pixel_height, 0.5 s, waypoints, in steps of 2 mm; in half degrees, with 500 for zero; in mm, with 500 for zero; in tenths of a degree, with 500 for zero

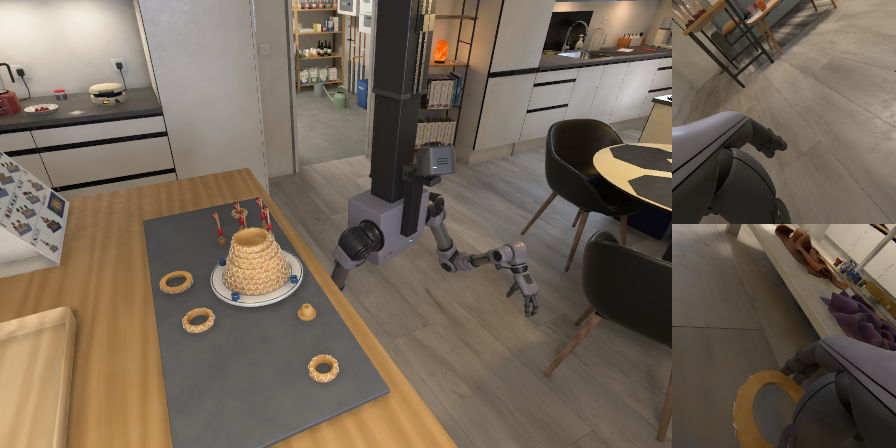R 89 1519 933, 0 100 0, -39 0 -92, 85, tips 15 -2 125, 25 98 126, 5 99 125, -12 42 56, -28 39 51. L 759 1125 1208, 0 100 0, -39 0 92, 96, tips 15 12 123, 26 -103 125, 5 -106 125, -11 -40 66, -27 -38 60. Base. Camera 1583, 0 53 85, 100 -1 0

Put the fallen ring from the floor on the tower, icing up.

R378405114499448500485t500511502i500495501m500495500r500500500l500500500 L518303229t500500500i500498500r500500500l500500500 B500500500
